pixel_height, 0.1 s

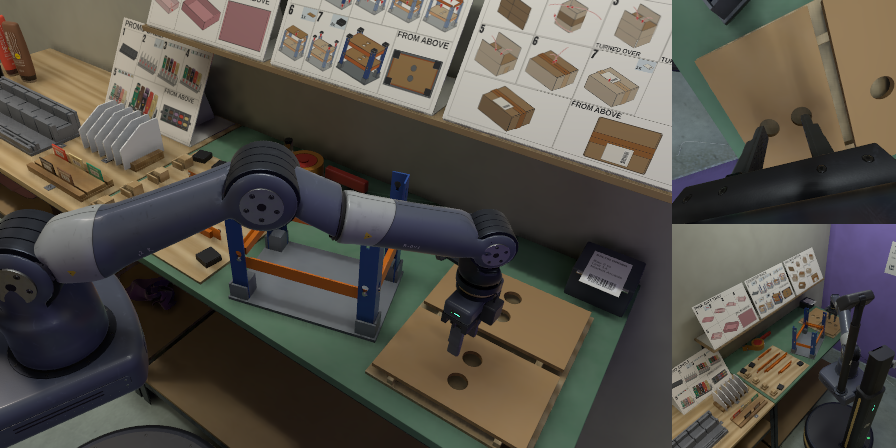R 230 723 608, -1 100 0, 66 1 75, 46. Base. Camera 817, 1 62 79, 100 -2 0

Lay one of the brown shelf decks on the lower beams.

R467351075500491500500 B500500500
